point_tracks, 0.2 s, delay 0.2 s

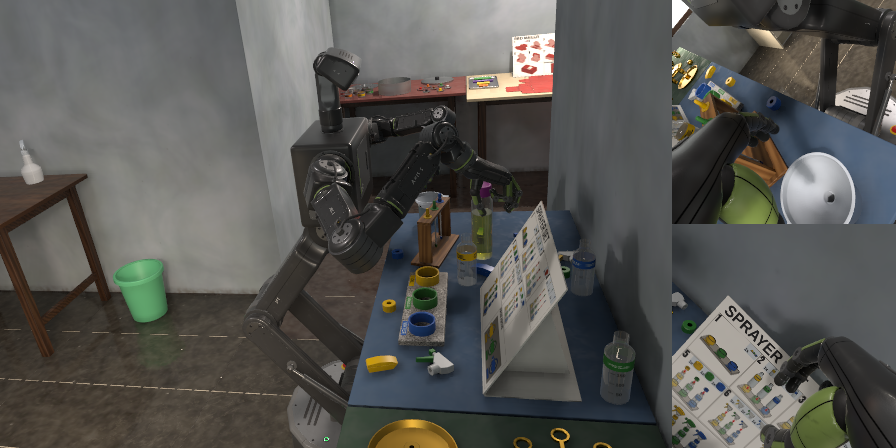R 362 -36 1266, 21 89 41, 98 -20 -9, 40, tips 15 19 124, 23 74 125, 7 75 125, -10 41 66, -21 39 60. L 316 -151 1921, 12 91 41, 60 -39 70, 96, tips 15 22 118, 21 -115 119, 4 -115 120, -13 -116 116, -28 -113 96. Base. Camera 1642, -11 -90 -41
0: (488.9, 157.8, 1.218)
1: (481.0, 209.9, 1.269)
2: (507.5, 204.6, 1.264)
3: (0.015, 0.019, 0.124)
4: (0.023, 0.074, 0.125)
5: (0.007, 0.075, 0.125)
6: (-0.010, 0.041, 0.066)
7: (-0.021, 0.039, 0.060)
10: (425.0, 145.7, 1.871)
11: (434.7, 173.6, 1.961)
12: (418.4, 185.0, 1.880)
13: (0.015, 0.022, 0.118)
14: (0.021, -0.115, 0.119)
15: (0.004, -0.115, 0.120)
16: (-0.013, -0.116, 0.116)
17: (-0.028, -0.113, 0.096)
base: (0.000, 0.000, 0.000)

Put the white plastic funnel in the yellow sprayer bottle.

0: (488.8, 157.8, 1.218)
1: (480.8, 209.9, 1.269)
2: (507.5, 204.6, 1.264)
4: (0.023, 0.075, 0.125)
6: (-0.010, 0.041, 0.065)
10: (425.4, 149.1, 1.876)
11: (434.8, 176.7, 1.966)
12: (418.5, 188.3, 1.885)
13: (0.016, 0.022, 0.118)
15: (0.004, -0.116, 0.120)
